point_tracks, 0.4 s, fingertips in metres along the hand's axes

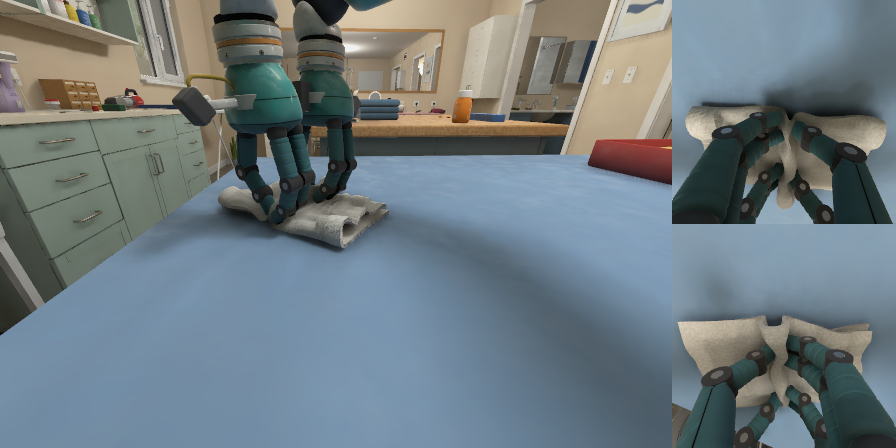R -22 -48 381, -2 95 32, 82 20 -53, 4, tips 0 -16 145, 12 6 146, -12 5 147. L -68 -20 320, 7 89 45, -81 -21 54, 5, tips 0 16 145, 12 -8 146, -12 -5 146. Base. Head 0 24. Camera 132, 0 -91 -41
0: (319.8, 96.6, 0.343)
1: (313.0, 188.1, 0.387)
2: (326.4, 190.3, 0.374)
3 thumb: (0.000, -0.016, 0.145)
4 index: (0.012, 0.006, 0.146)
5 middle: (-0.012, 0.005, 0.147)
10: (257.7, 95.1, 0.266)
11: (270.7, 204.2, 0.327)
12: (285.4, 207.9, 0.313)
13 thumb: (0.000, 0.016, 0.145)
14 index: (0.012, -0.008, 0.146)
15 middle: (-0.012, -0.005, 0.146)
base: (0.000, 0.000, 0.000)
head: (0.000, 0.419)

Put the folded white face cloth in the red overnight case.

0: (318.3, 86.5, 0.340)
1: (313.1, 180.2, 0.382)
2: (324.3, 181.7, 0.372)
3 thumb: (0.000, 0.006, 0.135)
4 index: (0.012, -0.009, 0.139)
5 middle: (-0.012, -0.014, 0.137)
10: (256.9, 81.2, 0.261)
11: (271.4, 195.3, 0.320)
12: (283.3, 197.9, 0.309)
13 thumb: (0.000, -0.005, 0.135)
14 index: (0.012, 0.007, 0.139)
15 middle: (-0.012, 0.011, 0.138)
head: (-0.001, 0.418)
